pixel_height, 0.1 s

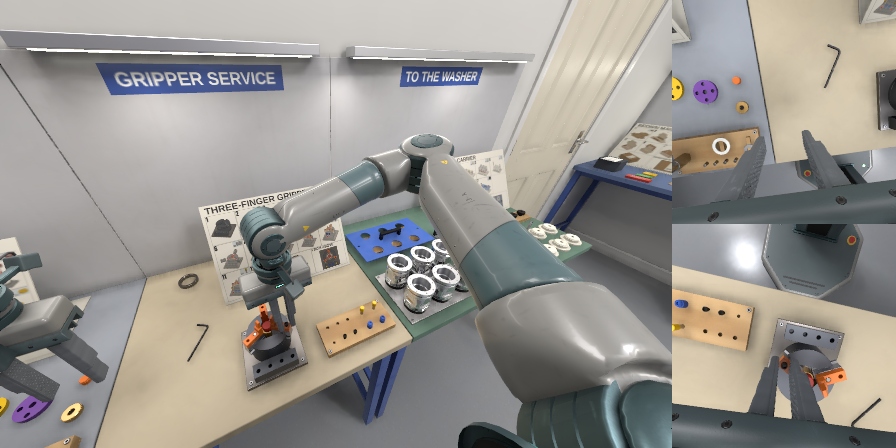R -115 482 301, 0 100 0, -88 1 -48, 16. L -434 427 159, 0 100 0, 91 0 41, 54. Base. Camera 588, 0 57 82, 100 0 0

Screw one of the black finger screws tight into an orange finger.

R285321106500428500500 L073380161500500500500 B500500500
